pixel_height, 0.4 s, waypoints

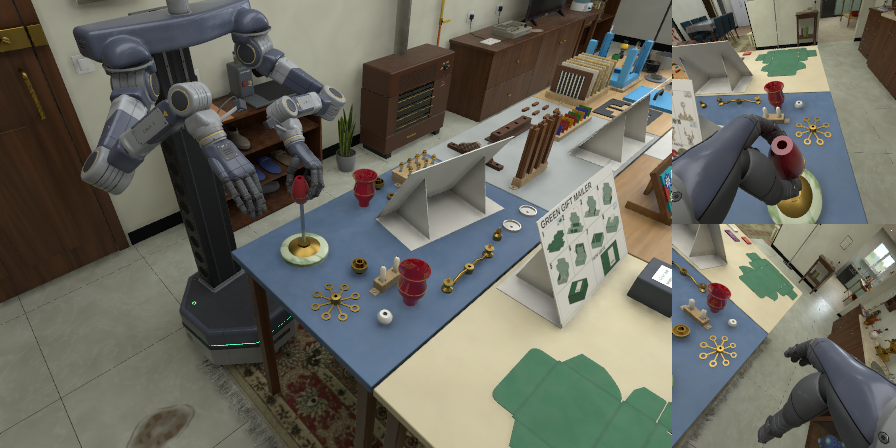R -209 566 798, 0 100 -1, 75 -1 -66, 96, tips 15 -12 123, 21 106 124, 4 106 125, -13 107 122, -28 104 102. L -101 693 1006, -21 88 -43, -90 0 43, 46, tips 15 -15 124, 24 -75 125, 6 -76 125, -10 -42 56, -22 -42 51. Base. Camera 917, 0 63 78, 100 0 0

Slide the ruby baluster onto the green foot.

R243198351t500500500i500500500r500500500 L302219127500500500485t502478496i499510498m500512497r500500501l500500500 B500500500
